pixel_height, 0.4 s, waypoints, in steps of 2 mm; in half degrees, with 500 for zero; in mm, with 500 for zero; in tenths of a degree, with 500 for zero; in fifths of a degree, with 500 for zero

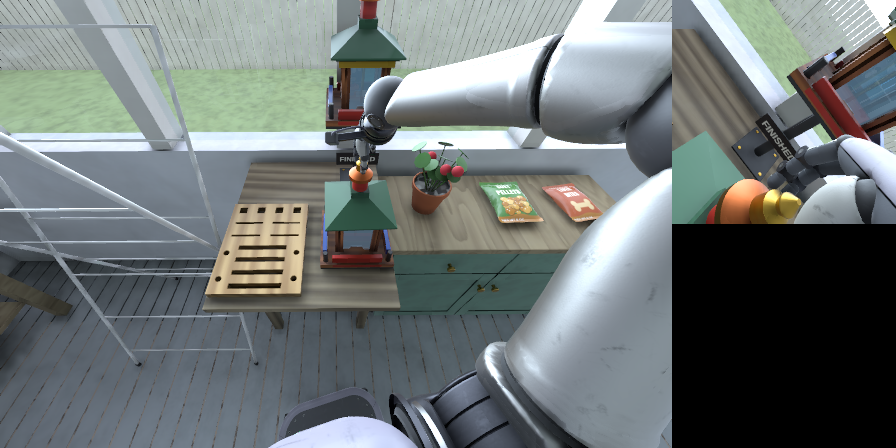R 57 345 454, 0 100 -1, -7 1 100, 28, tips 12 19 104, 20 60 105, 5 60 105, -8 34 55. Base. Head -15 51. Camera 1439, 0 78 63, 100 0 0

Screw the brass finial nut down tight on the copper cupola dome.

R361163547500395501501t501500500i500500500m500499500r500500500 B500500500
